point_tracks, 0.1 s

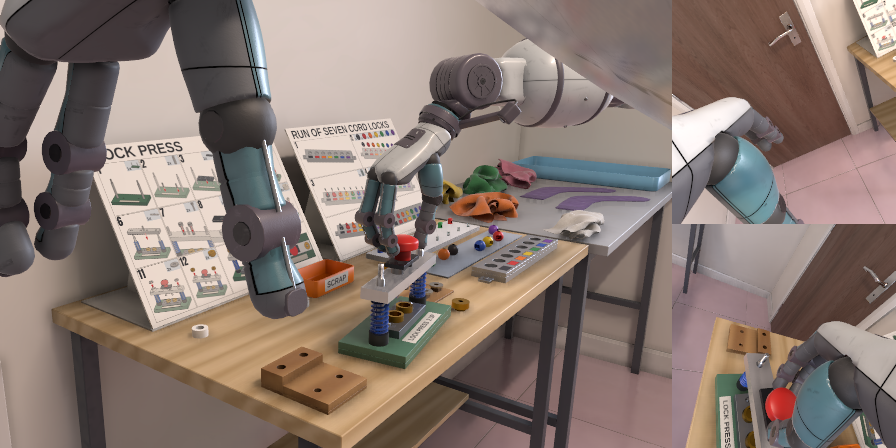R 96 22 894, -2 97 24, -88 10 -46, 35, tips 20 28 153, 35 82 155, 9 83 154. L -88 12 281, -1 97 24, 88 12 -45, 119, tips 22 14 152, 30 -130 154, 6 -130 154. Base. Camera 387, 2 -97 -24
0: (404.8, 155.9, 0.865)
1: (416.7, 236.1, 0.906)
2: (385.5, 240.3, 0.881)
3: (0.020, 0.028, 0.153)
4: (0.035, 0.082, 0.155)
5: (0.009, 0.083, 0.154)
10: (124.1, -31.0, 0.251)
11: (269.5, 275.3, 0.249)
12: (41.0, 230.5, 0.312)
13: (0.022, 0.014, 0.152)
14: (0.030, -0.130, 0.154)
15: (0.006, -0.130, 0.154)
base: (0.000, 0.000, 0.000)

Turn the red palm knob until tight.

0: (405.8, 155.1, 0.865)
1: (415.2, 236.9, 0.898)
2: (389.1, 238.0, 0.890)
3: (0.026, 0.047, 0.149)
4: (0.032, 0.071, 0.152)
5: (0.008, 0.073, 0.151)
10: (125.2, -33.7, 0.251)
11: (270.6, 273.4, 0.249)
12: (41.5, 228.6, 0.311)
